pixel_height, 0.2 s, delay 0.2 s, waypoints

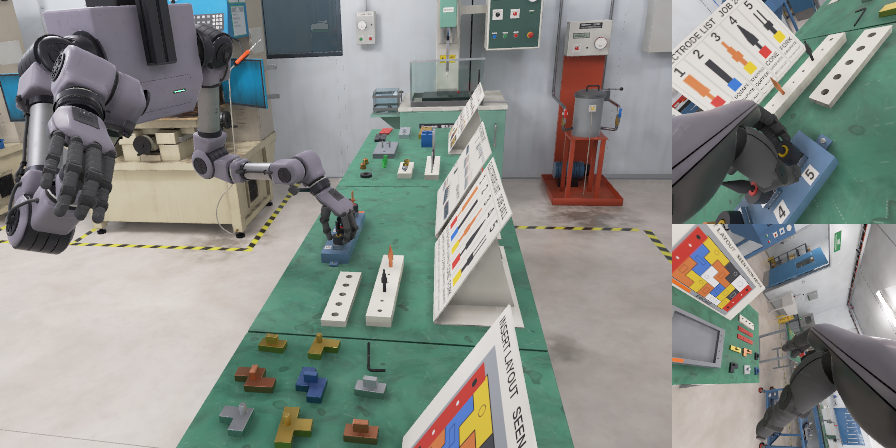R -350 223 646, -28 82 -50, 69 -19 -70, 96, tips 15 -12 123, 26 105 124, 5 106 125, -16 106 122, -40 102 103. L -30 603 1388, -1 100 -1, -85 0 52, 36, tips 18 -23 124, 23 -74 126, 5 -74 126, -12 -42 56, -28 -40 51. Base. Camera 666, -2 38 93, 100 6 0

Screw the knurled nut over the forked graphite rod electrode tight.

R074208444 L336236063501456499493t497496500i499505500m500506500r500502510l501502508 B500500500
